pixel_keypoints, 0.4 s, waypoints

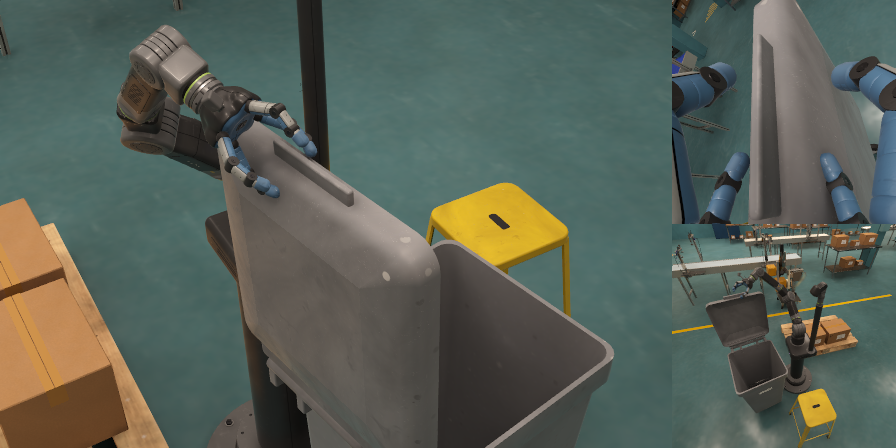R -73 -85 1386, 74 65 -15, -38 60 71, 98, tips 0 -57 146, 57 0 147, -1 57 146, -56 0 147. Camera 2183, -4 -78 -62

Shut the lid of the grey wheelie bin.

R478302505553368527503425521t500500500i501500500m499500501r500500500
